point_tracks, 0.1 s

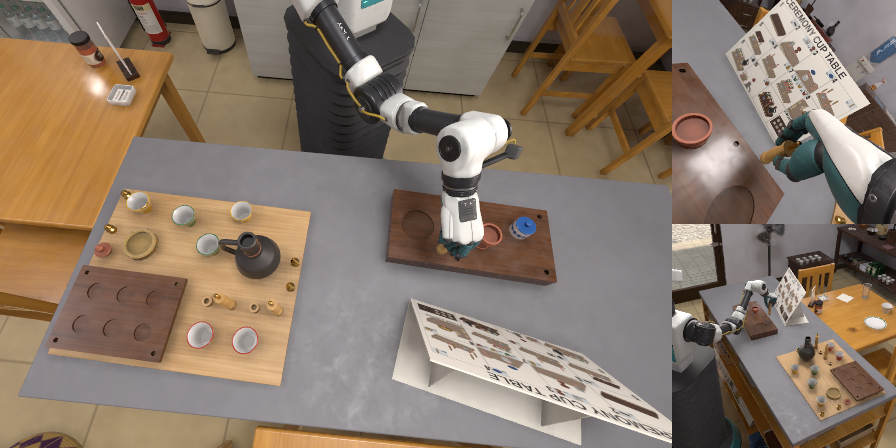R 249 32 663, -3 40 92, 24 89 -38, 14, tips 14 33 124, 23 62 125, 6 62 125, -10 43 56, -22 42 51. Base. Camera 791, 3 -40 -91
0: (476.3, 214.2, 0.553)
1: (448.2, 231.0, 0.669)
2: (454.2, 245.3, 0.656)
3: (0.014, 0.033, 0.124)
4: (0.023, 0.062, 0.125)
5: (0.006, 0.062, 0.125)
6: (-0.010, 0.043, 0.056)
7: (-0.022, 0.042, 0.051)
base: (0.000, 0.000, 0.000)

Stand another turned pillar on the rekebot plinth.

0: (498.9, 216.3, 0.562)
1: (468.7, 235.5, 0.675)
2: (472.5, 243.9, 0.668)
3: (0.018, 0.060, 0.113)
4: (0.021, 0.048, 0.120)
5: (0.005, 0.050, 0.119)
7: (-0.021, 0.042, 0.051)
